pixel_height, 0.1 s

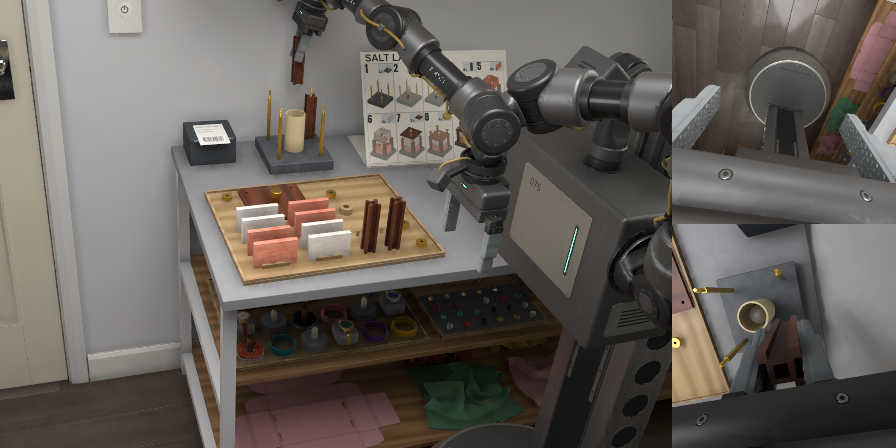R -44 715 1989, -26 96 -8, -31 0 95, 25. L 259 673 1072, -1 100 0, -33 0 94, 110. Base. Camera 982, 4 52 85, 100 -8 0

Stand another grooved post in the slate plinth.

R294054264500500499491 L463244307500500499500 B543500500
